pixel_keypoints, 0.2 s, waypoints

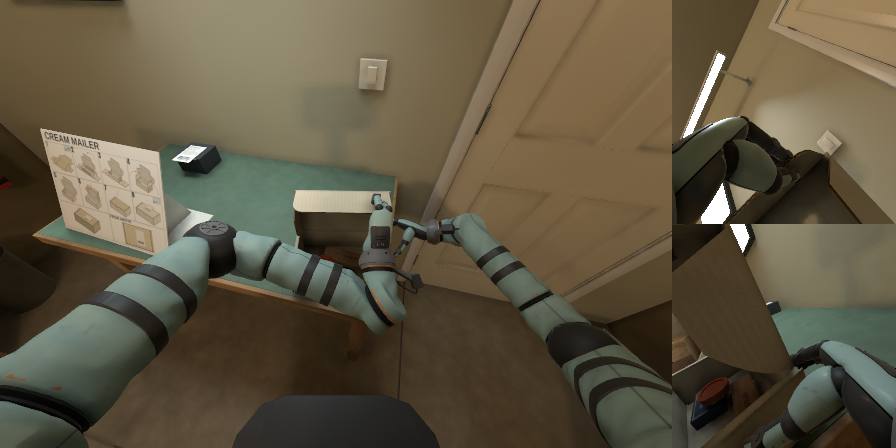R 129 50 610, -80 59 4, -46 -66 59, 81, tips 13 -11 103, 17 86 105, 3 90 105. L 88 -39 476, 1 -52 85, 0 85 52, 0, tips 13 -34 104, 18 -44 106, 5 -45 105. Base. Head 0 40. Camera 555, 0 -67 -74

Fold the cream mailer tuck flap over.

R582488499556545503537510494t500499500i500488502m500500500 L550529532539490531540474526t500503500i500497500m500499500 B500499500 E496500
